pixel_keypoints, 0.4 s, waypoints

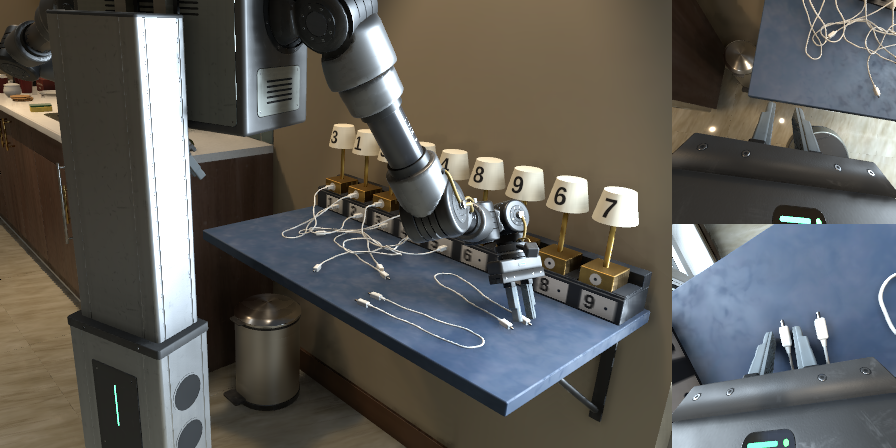R 398 192 1273, 16 98 -9, -91 11 -40, 25. L -364 -135 1576, 42 67 61, 61 28 -74, 25. Base. Camera 604, 3 -94 -33

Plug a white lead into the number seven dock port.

R675550499690633496682635503 L334370500
